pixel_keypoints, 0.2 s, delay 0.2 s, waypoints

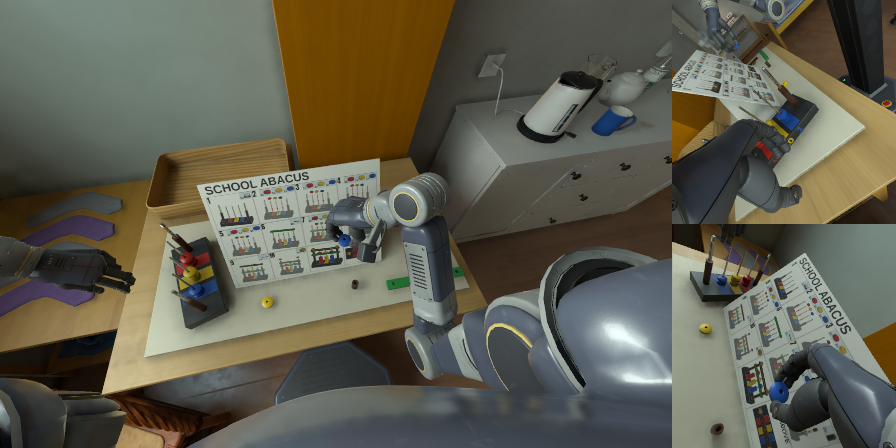R 20 34 565, 0 54 84, -84 -46 30, 22, tips 15 28 124, 24 65 126, 6 65 125, -10 42 56, -22 42 51. L -521 149 573, 0 53 85, -99 11 -8, 46, tips 15 -16 125, 24 -77 125, 6 -77 125, -10 -40 66, -22 -39 60. Base. Head -11 57. Camera 689, 0 -54 -84

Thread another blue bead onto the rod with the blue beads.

R457484466470534477460525469t502514496i499492498m500495499r500500500l500500500 L229564501260597500293591500t500500500i500500500m500501500r500499499l500500499 B500500500 E499500
